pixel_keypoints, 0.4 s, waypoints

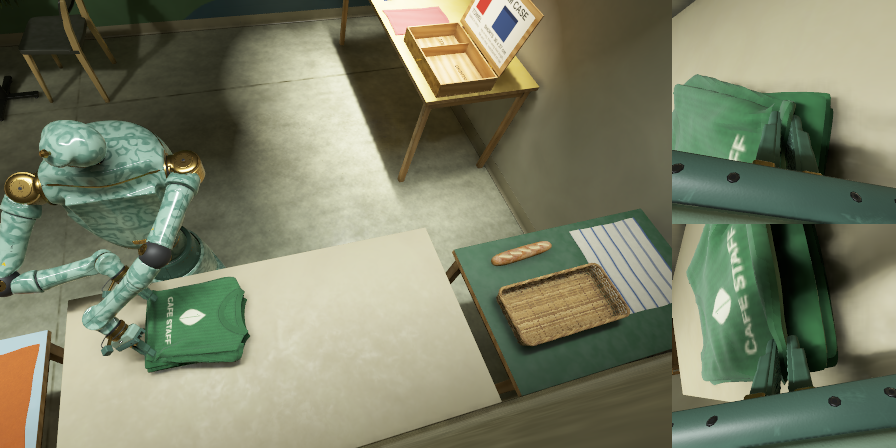R -681 277 1423, 59 69 42, -80 43 41, 9. L -641 446 1324, 59 69 42, -80 43 42, 8. Base. Camera 2293, 8 -51 -86

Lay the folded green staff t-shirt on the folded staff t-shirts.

R290581503317610505315613502 L285663504312693503315691506 B500500500
